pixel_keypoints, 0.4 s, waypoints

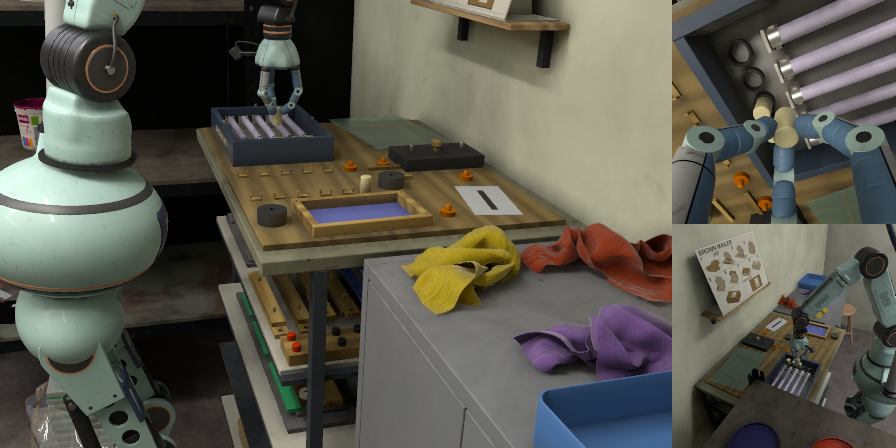R -128 -253 1641, -3 93 38, 57 -30 77, 15, tips 0 -15 146, 15 9 146, -12 7 146. Base. Camera 495, 3 -93 -37

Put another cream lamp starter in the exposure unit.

R428251482425337485431334478t500513494i484491491m517491490 B500500500
